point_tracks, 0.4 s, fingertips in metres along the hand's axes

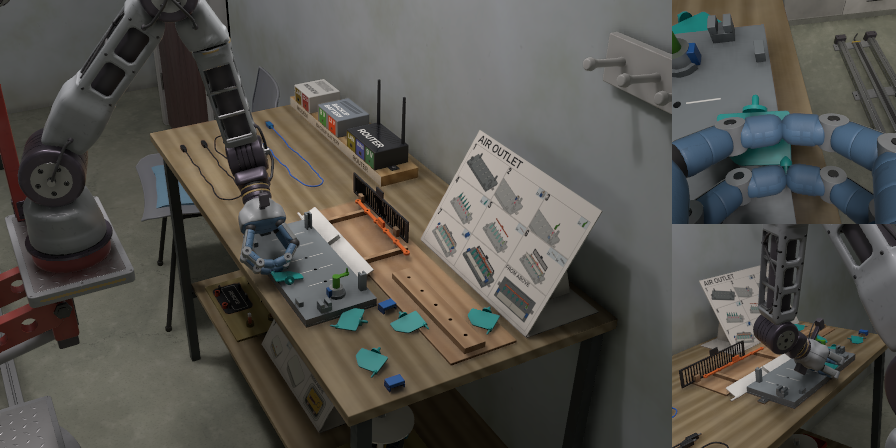R -121 92 1658, 25 92 -31, -95 17 -26, 0, tips 18 -7 130, 18 6 130, -18 8 131, -18 -6 130. Base. Camera 980, -1 -85 -52
0: (260.0, 214.0, 1.694)
1: (278.2, 269.0, 1.660)
2: (268.3, 270.8, 1.655)
3 thumb: (0.018, -0.007, 0.130)
4 index: (0.018, 0.006, 0.130)
5 middle: (-0.018, 0.008, 0.131)
6 ring: (-0.018, -0.006, 0.130)
base: (0.000, 0.000, 0.000)

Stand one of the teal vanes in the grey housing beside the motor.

0: (259.7, 210.6, 1.690)
1: (278.0, 265.7, 1.656)
2: (268.1, 267.5, 1.651)
3 thumb: (0.018, -0.005, 0.130)
4 index: (0.018, 0.003, 0.129)
5 middle: (-0.018, 0.004, 0.129)
6 ring: (-0.018, -0.003, 0.129)
